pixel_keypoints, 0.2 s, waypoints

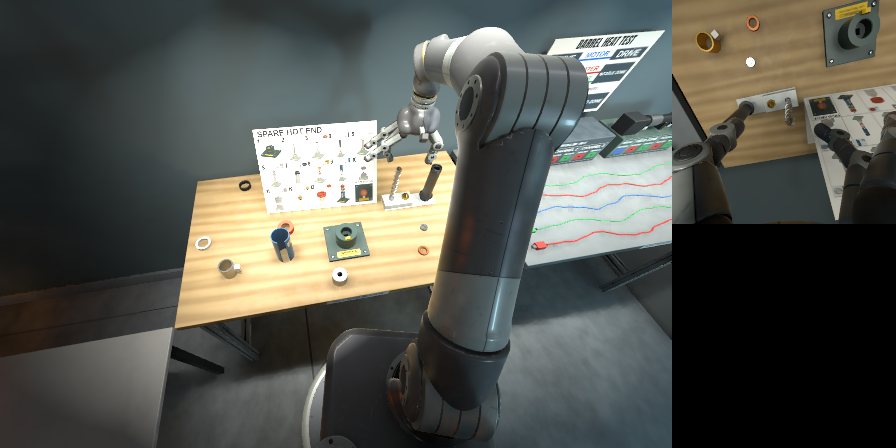R 223 -208 840, 0 59 81, -100 -7 5, 96, tips 0 -66 176, 30 125 157, 0 52 178, -30 125 157. Base. Head 4 55. Camera 1616, 0 -58 -82

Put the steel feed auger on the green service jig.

R574351532580401530550398528t500509500i500500500m500488500r500500500 B500500500
